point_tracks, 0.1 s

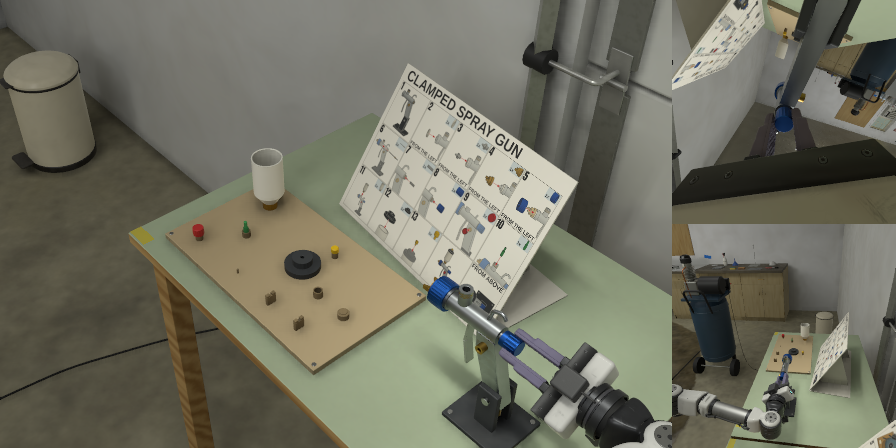R 241 165 1132, -65 -49 58, -64 76 -7, 23. Base. Camera 1030, -1 -76 -65
0: (589.8, 401.7, 1.062)
1: (525.8, 334.0, 1.133)
2: (505.7, 358.9, 1.130)
base: (0.000, 0.000, 0.000)

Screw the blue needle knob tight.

0: (588.9, 401.8, 1.062)
1: (523.3, 339.8, 1.140)
2: (506.6, 353.1, 1.124)
